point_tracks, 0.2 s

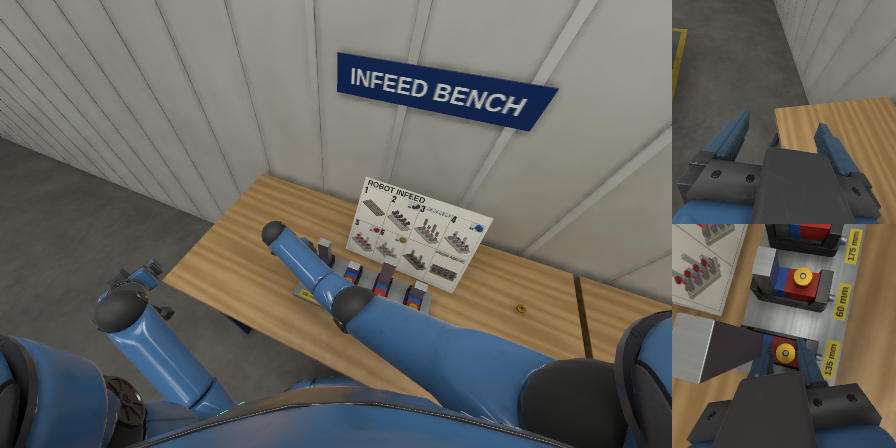R -61 150 847, 50 54 68, -3 79 -61, 35. L -517 137 632, -56 -9 82, 68 -61 40, 94. Base. Camera 851, 0 -61 -80
0: (296.3, 250.1, 0.765)
1: (318.0, 259.3, 0.863)
2: (316.8, 273.7, 0.830)
10: (128.4, 291.2, 0.534)
11: (155.9, 261.4, 0.655)
12: (111.1, 292.3, 0.609)
base: (0.000, 0.000, 0.000)

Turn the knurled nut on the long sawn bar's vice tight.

0: (296.9, 255.9, 0.753)
1: (315.4, 259.9, 0.862)
2: (319.6, 273.6, 0.830)
10: (128.4, 291.3, 0.533)
11: (156.0, 261.5, 0.655)
12: (111.1, 292.5, 0.609)
